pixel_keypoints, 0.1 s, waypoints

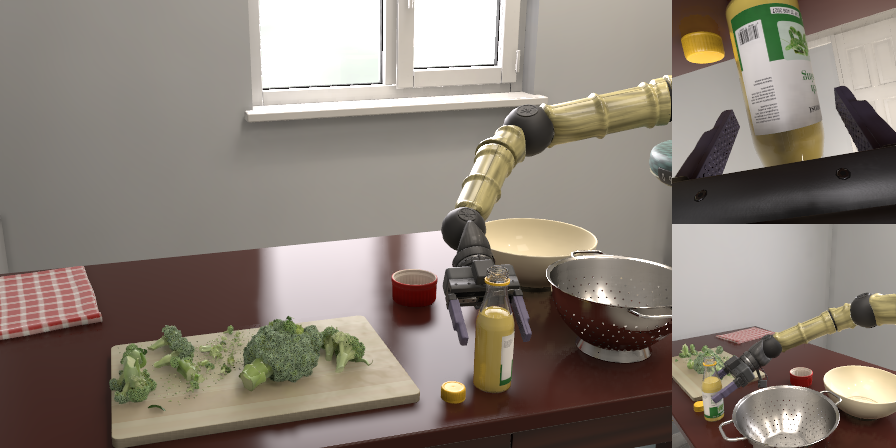R 242 168 1215, 10 71 -70, 99 -5 9, 87. Camera 617, -1 -95 -30

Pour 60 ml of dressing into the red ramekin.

R641583493624675492690670492
